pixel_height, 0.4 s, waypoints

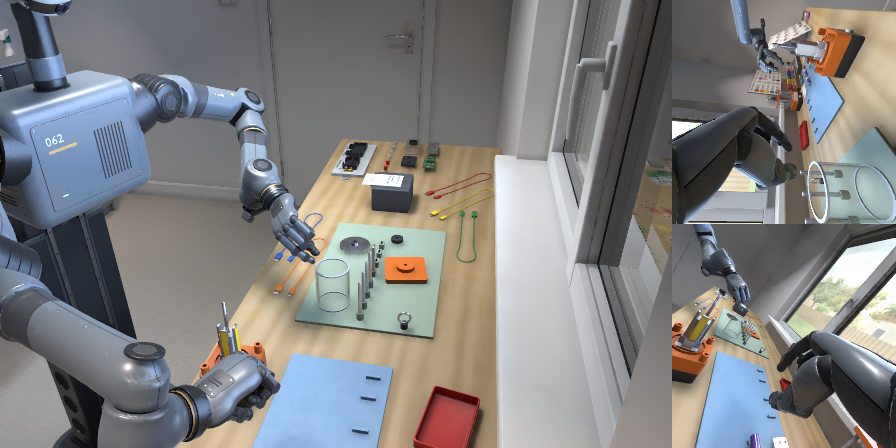R -135 619 588, 31 87 39, 55 -50 67, 18, tips 17 23 123, 26 70 125, 6 44 75, -13 40 67. L -70 641 1009, 71 66 -24, 7 28 96, 8, tips 17 -29 123, 25 -63 125, 6 -44 75, -13 -40 67. Base. Camera 797, -2 49 87, 100 3 0

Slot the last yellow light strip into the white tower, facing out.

R255397178500500500499t500500500i500500500m500500501r500500500 L366233131499498495501t500500500i500500500m500500500r500499499 B500500500
